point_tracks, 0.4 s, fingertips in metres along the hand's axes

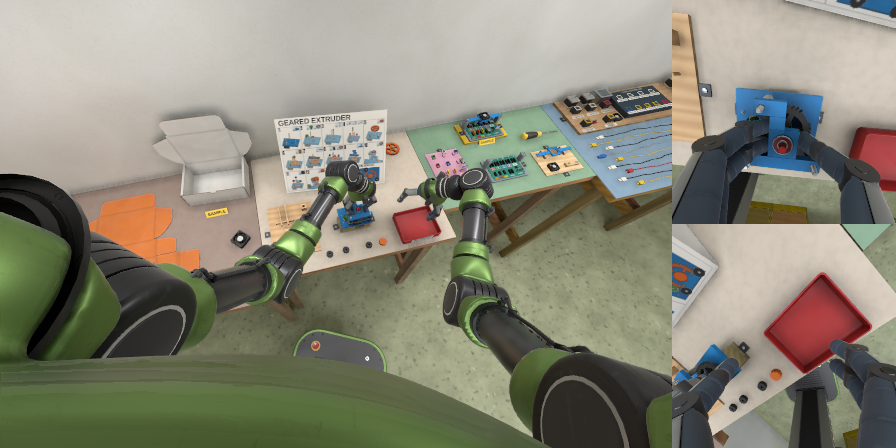R 275 -57 959, -19 35 92, 88 47 0, 100, tips 0 -59 145, 12 58 147, -12 58 147. L 80 -55 992, -3 45 89, 97 -20 14, 26, tips 0 21 144, 12 -21 146, -12 -21 146. Base. Head 13 63. Camera 964, 0 -45 -89
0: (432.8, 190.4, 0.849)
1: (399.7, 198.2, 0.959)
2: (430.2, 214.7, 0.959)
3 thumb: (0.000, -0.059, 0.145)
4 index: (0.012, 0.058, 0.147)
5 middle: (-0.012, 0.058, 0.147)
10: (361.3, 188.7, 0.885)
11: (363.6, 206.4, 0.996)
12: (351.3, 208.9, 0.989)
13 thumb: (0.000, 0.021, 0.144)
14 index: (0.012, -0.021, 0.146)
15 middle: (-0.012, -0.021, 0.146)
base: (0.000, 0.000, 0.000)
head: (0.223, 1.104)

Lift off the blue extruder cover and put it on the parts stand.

0: (432.8, 190.4, 0.849)
1: (399.6, 198.2, 0.959)
2: (430.3, 214.7, 0.959)
3 thumb: (0.000, -0.059, 0.146)
5 middle: (-0.012, 0.057, 0.147)
10: (361.4, 188.5, 0.884)
11: (361.6, 206.6, 0.993)
12: (353.3, 208.3, 0.989)
13 thumb: (0.000, 0.008, 0.140)
14 index: (0.012, -0.010, 0.142)
15 middle: (-0.012, -0.010, 0.143)
